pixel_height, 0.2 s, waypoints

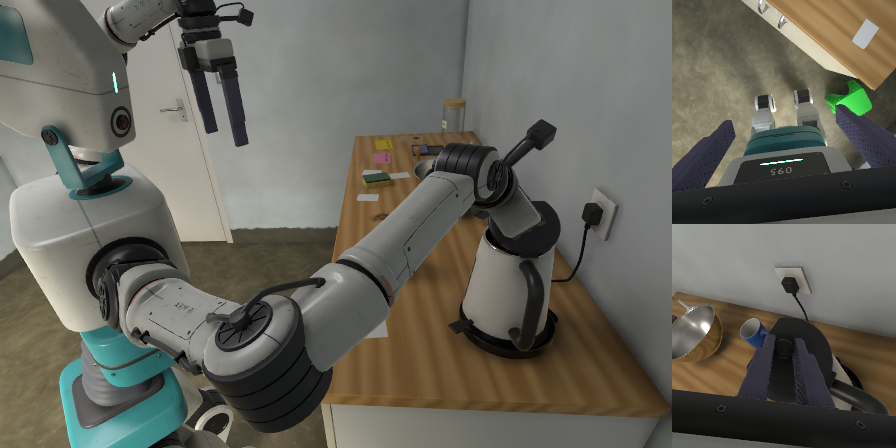R 297 320 561, 61 55 58, 30 51 -80, 23. L -236 199 735, 0 100 0, 63 0 -77, 128. Camera 600, -4 50 87, 100 8 0

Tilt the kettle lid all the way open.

R528207287517500498495 L224131402500500500500
